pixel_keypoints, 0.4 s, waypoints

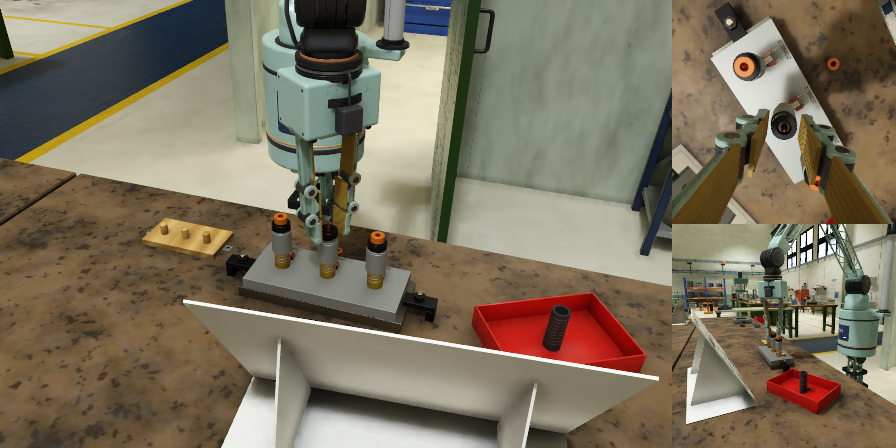R -13 -3 895, -1 84 54, 84 -28 46, 38. Camera 624, 1 -84 -54

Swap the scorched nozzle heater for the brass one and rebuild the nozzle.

R491391499485510488497482510
